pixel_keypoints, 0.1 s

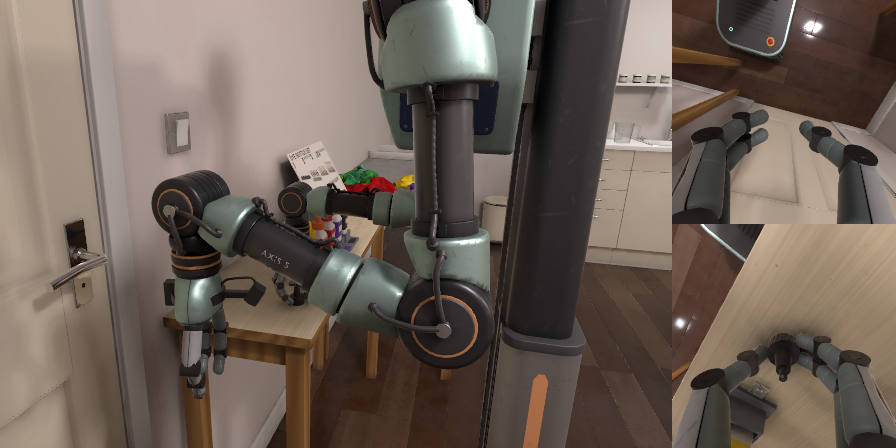R -93 169 1158, -2 96 29, -90 11 -42, 29, tips 0 -25 146, 12 21 147, -12 21 147. L -174 199 647, -2 96 28, -3 28 -96, 34, tips 0 26 145, 12 -25 146, -12 -25 146. Base. Camera 513, 2 -96 -28

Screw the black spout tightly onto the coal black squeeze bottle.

R460530499467600496455603503t500524490i500485494m500485494 L363598500363742496375704503t500501500i500500500m500500500 B500500500
